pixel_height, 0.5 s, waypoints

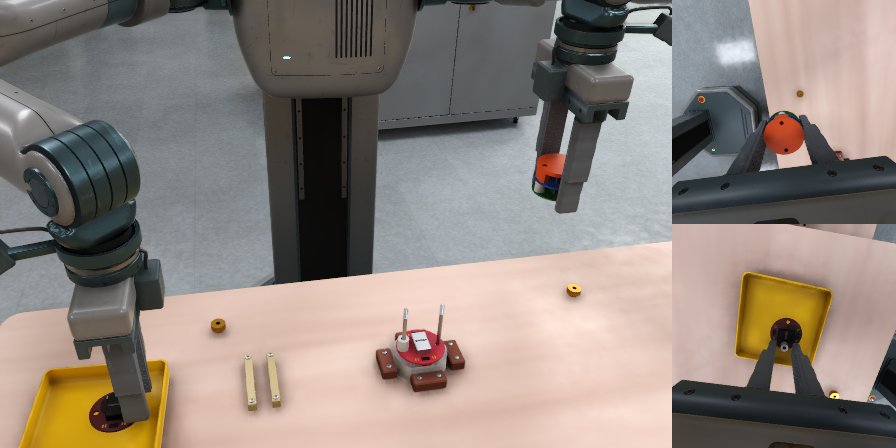R -203 510 457, 0 100 0, -17 0 98, 26. L 266 398 683, 0 100 1, 18 1 -98, 52. Camera 532, 0 55 84, 100 0 0

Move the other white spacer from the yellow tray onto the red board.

R135395022500500500474 L554188134500500500490
